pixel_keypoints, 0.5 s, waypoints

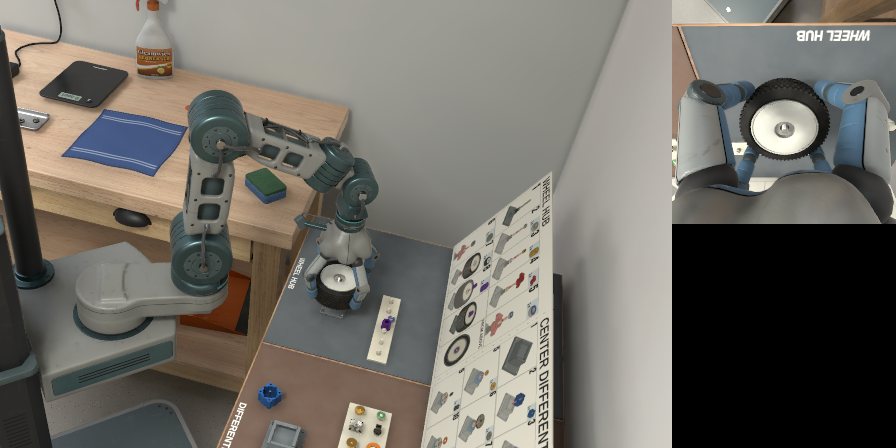R 6 122 1554, -13 77 63, 84 -25 47, 106, tips 0 -62 157, 63 0 157, 0 63 158, -62 0 157. Base. Camera 1143, 12 -77 -63

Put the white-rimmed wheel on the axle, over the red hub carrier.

R510522501477600502526575500t500498500i502500500m500502500r498500500 B500500500
